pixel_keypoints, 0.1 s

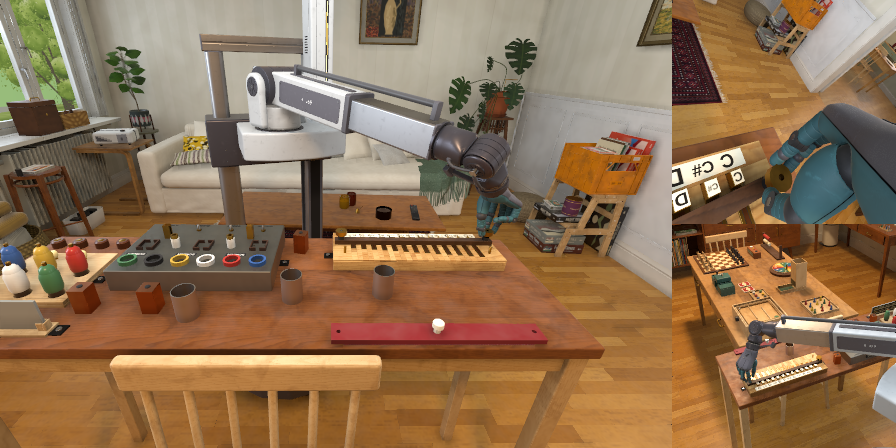R 372 13 800, -2 90 44, 80 -25 54, 23, tips 15 27 122, 24 63 123, 6 67 123, -8 32 78, -18 32 70. Base. Camera 426, 2 -90 -44

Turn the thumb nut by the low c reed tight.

R661437502644507513653506488t503523491i498489496m499488495r500499497l502499496 B500500500
